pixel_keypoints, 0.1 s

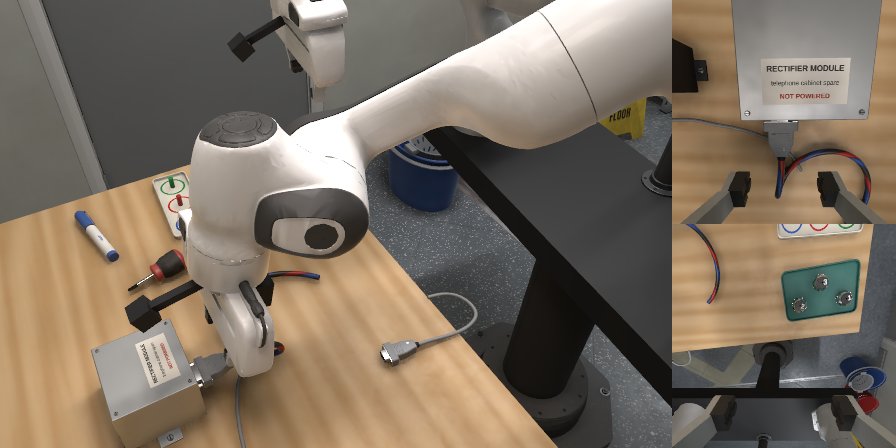R -44 -219 871, 1 73 68, -38 -63 68, 80. L -137 132 707, -17 78 60, -47 -60 65, 56. Camera 670, -1 -73 -68

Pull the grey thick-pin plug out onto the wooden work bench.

R466161500 L391561505374637504396704505
